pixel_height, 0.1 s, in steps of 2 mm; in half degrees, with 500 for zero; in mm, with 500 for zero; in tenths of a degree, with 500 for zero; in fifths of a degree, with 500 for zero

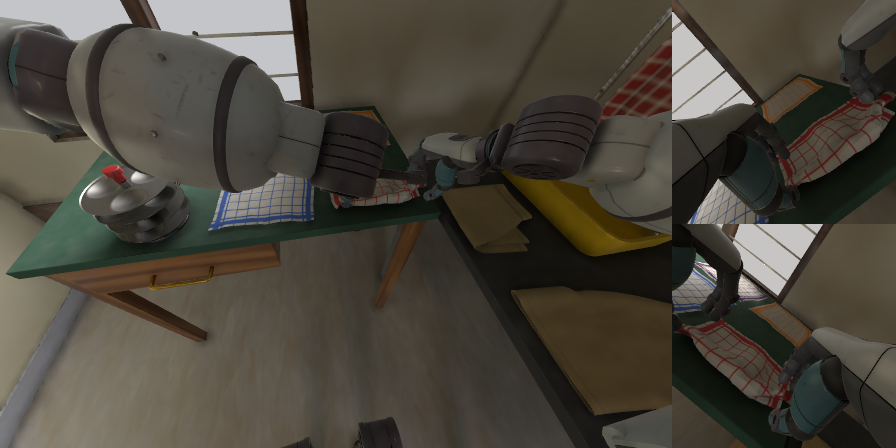R 208 359 407, -4 98 18, -33 -19 92, 40, tips 21 28 153, 30 88 154, 6 88 154. L 21 357 384, -4 98 19, 5 19 -98, 40, tips 22 -28 153, 30 -88 155, 6 -88 155. Base. Head -12 52. Camera 1228, 0 78 62, 100 0 0

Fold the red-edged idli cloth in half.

R423178441496500499501t500500500i500499500m500500500 L344183442497500499499t500500500i500500500m500500499 B500500500
